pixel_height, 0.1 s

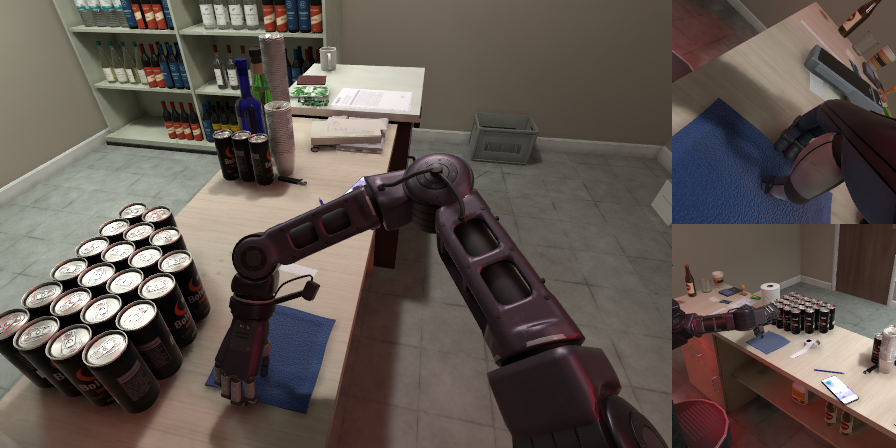R -129 522 270, 0 100 0, -25 0 -97, 26, tips 12 20 104, 18 58 105, 3 58 105, -10 59 102, -23 61 92. Camera 536, -1 62 78, 100 2 0

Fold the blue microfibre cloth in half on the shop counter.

R258384010500500500501t500500500i500501500m500501500r500501500l500500500
